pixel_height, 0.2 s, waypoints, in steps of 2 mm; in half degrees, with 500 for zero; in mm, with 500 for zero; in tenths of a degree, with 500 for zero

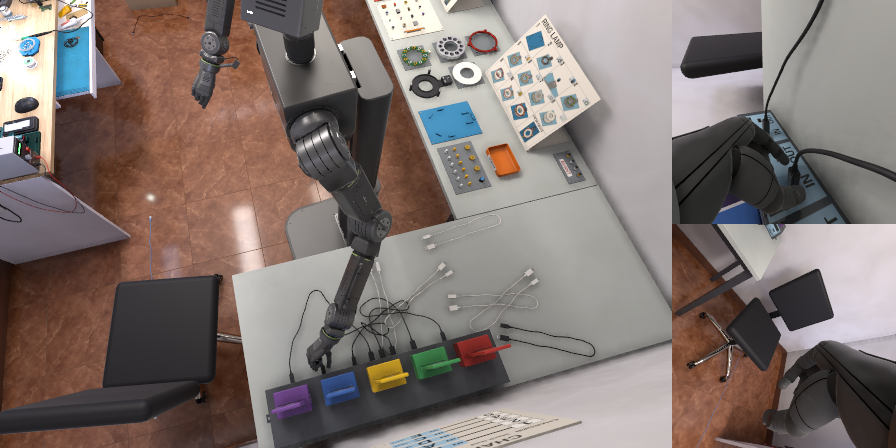R -463 1064 896, -43 90 4, -11 0 -99, 15, tips 13 20 105, 13 59 105, 6 37 62, -8 34 55, -18 33 50. L -55 1280 41, 22 69 -69, 97 -8 22, 16, tips 13 -20 105, 13 -59 105, 5 -36 61, -8 -34 53, -18 -33 48. Base. Camera 2103, -1 93 38, 100 1 0

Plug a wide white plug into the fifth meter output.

R204101520t500500500i500500500m500500499r500500500l500500499 L320363415500500500499t500500500i500500500m500500502r500501502l500501501 B500500500
